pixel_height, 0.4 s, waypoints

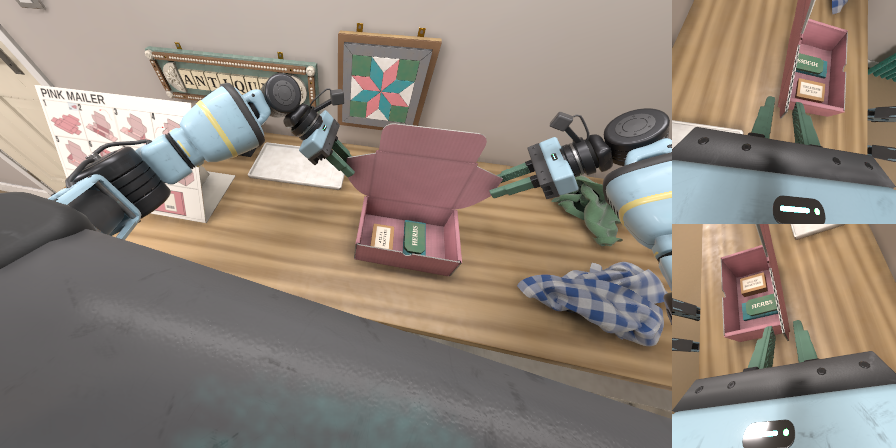R 351 407 395, -70 70 16, 21 -1 98, 27. L 32 410 463, 68 72 -15, -21 0 -98, 26. Base. Head 18 54. Camera 576, 0 81 59, 100 0 0

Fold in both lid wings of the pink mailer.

R489187160500500500473 L352169158500500500474 B500500500
